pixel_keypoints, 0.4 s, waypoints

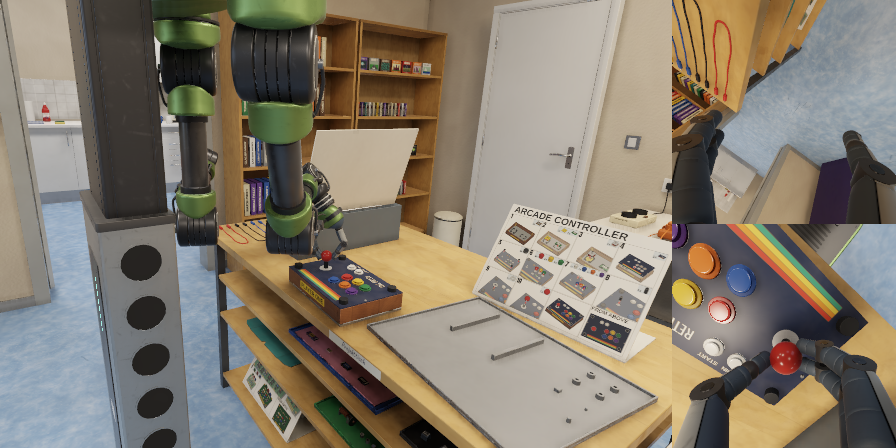R -26 91 1280, -4 96 29, -97 -10 20, 26, tips 0 -21 144, 12 22 145, -12 22 146. L -501 -23 1463, -20 64 74, -51 58 -63, 126, tips 0 75 145, 12 -74 147, -12 -74 147. Base. Camera 1366, 4 -96 -29

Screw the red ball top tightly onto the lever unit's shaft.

R492486501499542513482545488t500498500i500502500m500502500 L352452500 B500500500
